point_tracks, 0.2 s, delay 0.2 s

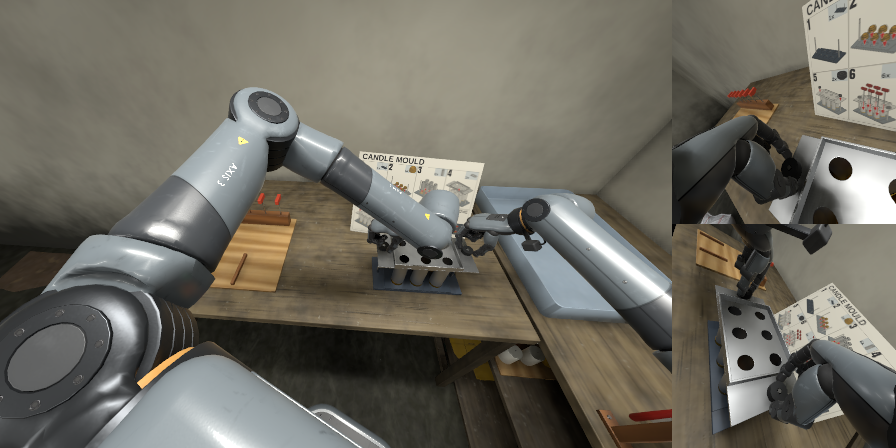R 377 67 634, 1 72 70, -63 -54 56, 14, tips 17 25 124, 25 67 125, 6 44 74, -13 40 66. L 135 58 641, 0 71 70, 77 45 -45, 14, tips 15 -25 124, 25 -67 126, 6 -44 74, -13 -41 67. Base. Head 27 45. Camera 647, 0 -71 -70
0: (488.0, 215.1, 0.550)
1: (474.1, 250.2, 0.624)
2: (462.4, 243.0, 0.643)
3: (0.017, 0.025, 0.124)
4: (0.025, 0.067, 0.125)
5: (0.006, 0.044, 0.074)
6: (-0.013, 0.040, 0.066)
10: (389.2, 211.9, 0.557)
11: (387.3, 246.2, 0.634)
12: (377.1, 240.4, 0.649)
13: (0.015, -0.025, 0.124)
14: (0.025, -0.067, 0.126)
15: (0.006, -0.044, 0.074)
16: (-0.013, -0.041, 0.067)
base: (0.000, 0.000, 0.000)
head: (0.473, 0.779)

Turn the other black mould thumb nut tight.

0: (488.5, 215.8, 0.551)
1: (470.5, 250.3, 0.627)
2: (467.7, 244.9, 0.641)
3: (0.018, 0.039, 0.120)
4: (0.024, 0.053, 0.120)
5: (0.006, 0.044, 0.070)
6: (-0.013, 0.040, 0.062)
10: (388.4, 211.1, 0.561)
11: (382.7, 245.3, 0.637)
12: (380.6, 240.1, 0.651)
13: (0.018, -0.041, 0.119)
14: (0.024, -0.052, 0.120)
15: (0.006, -0.044, 0.071)
16: (-0.013, -0.041, 0.063)
